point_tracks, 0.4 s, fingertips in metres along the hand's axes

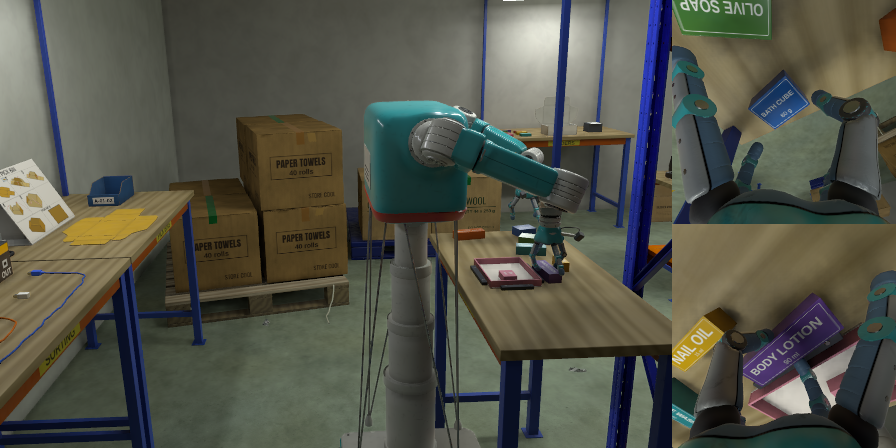R 630 126 1839, 3 97 26, -100 5 -8, 36, tips 0 -24 124, 96 0 108, 0 26 124, -97 0 108. L 686 -31 2247, -1 93 37, -95 11 -30, 79, tips 0 47 123, 96 0 108, 0 -46 123, -92 0 112. Base. Camera 660, -3 -96 -27
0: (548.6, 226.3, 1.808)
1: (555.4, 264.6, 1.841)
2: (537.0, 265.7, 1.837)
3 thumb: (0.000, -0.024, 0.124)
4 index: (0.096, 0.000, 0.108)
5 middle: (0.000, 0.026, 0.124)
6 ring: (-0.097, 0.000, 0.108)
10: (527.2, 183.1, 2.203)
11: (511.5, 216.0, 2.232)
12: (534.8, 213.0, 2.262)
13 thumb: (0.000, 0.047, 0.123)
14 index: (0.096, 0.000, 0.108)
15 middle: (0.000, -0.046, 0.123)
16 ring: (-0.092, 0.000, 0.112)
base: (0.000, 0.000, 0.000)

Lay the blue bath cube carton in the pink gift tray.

0: (548.6, 225.7, 1.807)
1: (552.7, 264.1, 1.840)
2: (539.7, 264.9, 1.837)
3 thumb: (0.000, -0.013, 0.119)
4 index: (0.089, 0.000, 0.114)
5 middle: (0.000, 0.011, 0.117)
6 ring: (-0.087, 0.000, 0.117)
10: (527.2, 183.1, 2.203)
11: (511.4, 216.0, 2.232)
12: (534.9, 213.1, 2.262)
16 ring: (-0.096, 0.000, 0.109)
